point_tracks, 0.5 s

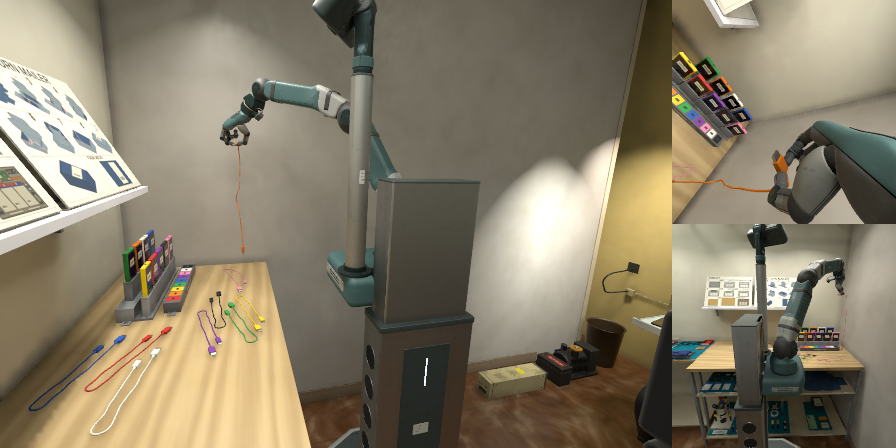R -374 -291 1234, -6 78 62, -100 -1 -8, 4, tips 18 34 106, 18 61 107, 6 45 63. Base. Camera 501, 3 -98 -20
0: (230.9, 114.0, 1.159)
1: (238.6, 145.6, 1.235)
2: (232.0, 145.4, 1.233)
3: (0.018, 0.034, 0.106)
4: (0.018, 0.061, 0.107)
5: (0.006, 0.045, 0.063)
base: (0.000, 0.000, 0.000)

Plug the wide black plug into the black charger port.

0: (225.6, 104.8, 1.119)
1: (232.5, 138.0, 1.195)
2: (226.8, 137.9, 1.192)
3: (0.018, 0.038, 0.105)
4: (0.019, 0.057, 0.105)
